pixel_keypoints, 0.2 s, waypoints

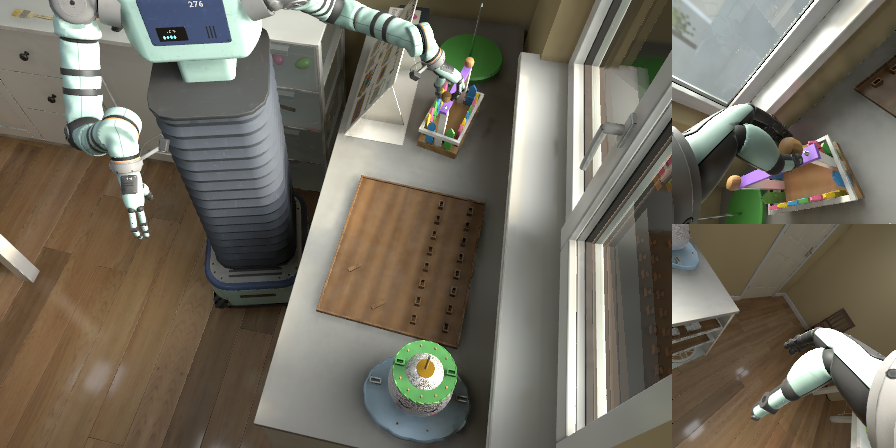R -419 -19 1243, 3 52 85, 5 85 -52, 81, tips 13 -10 103, 18 89 104, 3 90 105. L 312 -360 1576, 3 52 85, -99 -12 11, 22, tips 13 -20 104, 18 -55 105, 4 -56 105. Base. Camera 1405, -3 -52 -85

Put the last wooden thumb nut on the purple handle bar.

R293439500314458500308515500t500500500 L616259503605308502615309503t500489497i500507498m500504499 B500500500
